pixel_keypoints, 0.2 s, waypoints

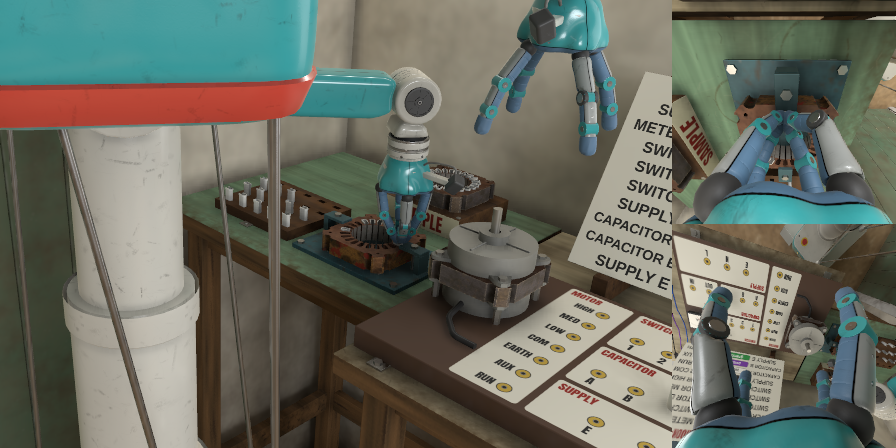R 216 -104 804, -6 92 40, -28 -40 87, 126, tips 0 -73 123, 72 0 123, 0 72 123, -72 0 123. L 97 15 1185, -4 91 41, 3 41 -91, 0, tips 0 6 122, 4 0 125, 0 -7 123, -4 0 125. Base. Camera 534, 6 -92 -40

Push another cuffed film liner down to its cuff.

R732167503751379503677319502 L567403501561519500560511500t500498498i493500496m500506496r507500496 B500500500
